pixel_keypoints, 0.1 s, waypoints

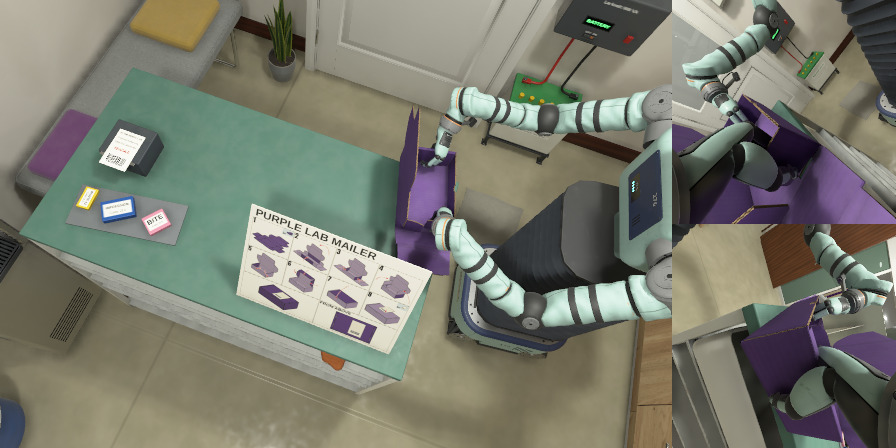R 268 -191 1406, -49 32 81, -13 89 -43, 5, tips 12 31 103, 18 47 104, 4 49 104. L 274 8 1315, -22 35 91, -30 87 -40, 0, tips 13 -34 104, 18 -43 105, 3 -43 105. Base. Camera 2101, 8 -38 -92

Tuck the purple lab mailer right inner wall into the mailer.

R615378509587402506587408509t502511496i500494498m500498499 L615480503595508502596499502t504469481i498520488m501511493 B500500500
